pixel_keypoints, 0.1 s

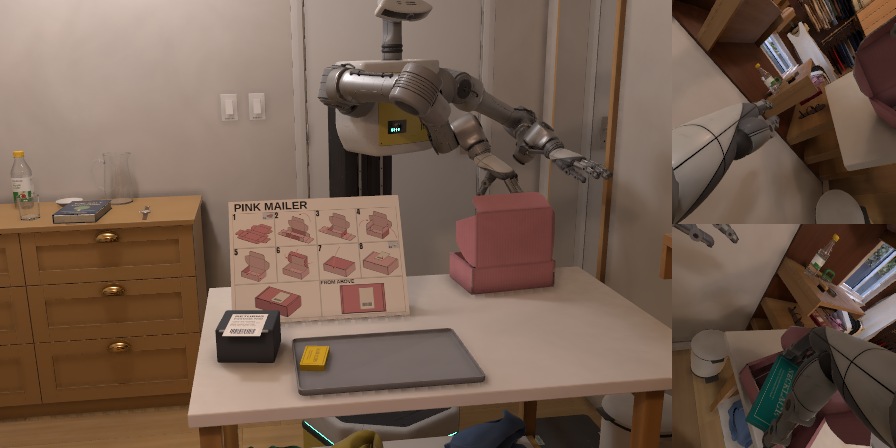R 458 -53 1939, 2 97 25, 73 16 -67, 104, tips 8 -17 130, 25 105 137, 6 102 136, -11 102 132. L 710 -94 2067, 19 98 -9, -42 17 89, 40, tips 30 -104 101, 29 -155 104, 4 -165 111, -19 -156 105. Base. Camera 633, -2 -97 -25

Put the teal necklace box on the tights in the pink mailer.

R667426496649487493684495501t495516502i500493502m500480498r500496500 L728393500731454498743449502t500500500m501501501r500500500 B500500500
